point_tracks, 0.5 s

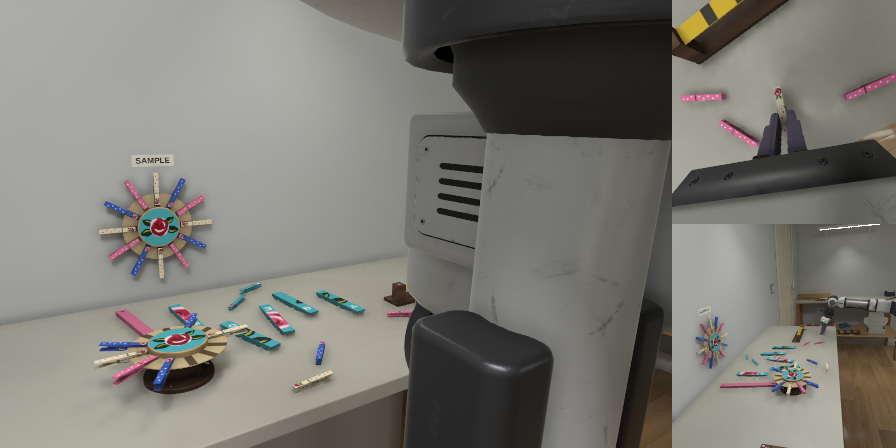R 286 163 982, -10 87 48, 97 -4 26, 9. Base. Camera 398, 2 -98 -20
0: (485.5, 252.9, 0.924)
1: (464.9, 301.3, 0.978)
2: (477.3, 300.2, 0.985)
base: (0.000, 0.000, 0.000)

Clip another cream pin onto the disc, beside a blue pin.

0: (442.8, 237.0, 0.844)
1: (428.0, 291.3, 0.899)
2: (437.3, 289.6, 0.905)
